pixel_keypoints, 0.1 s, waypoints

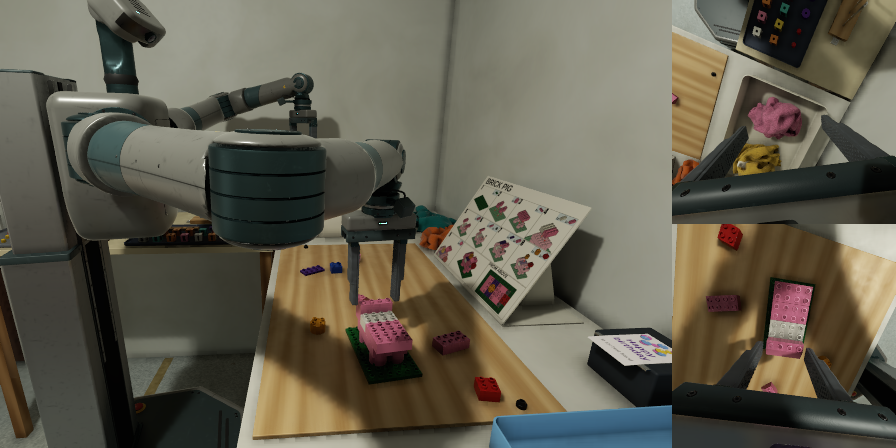R 75 138 701, -2 96 28, -98 4 -22, 72. L -128 -270 1410, -1 96 28, -59 -23 77, 128. Base. Camera 429, 2 -96 -28

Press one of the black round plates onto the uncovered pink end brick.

R534490528554573527509578528 L466348501457393501477398500 B500499500
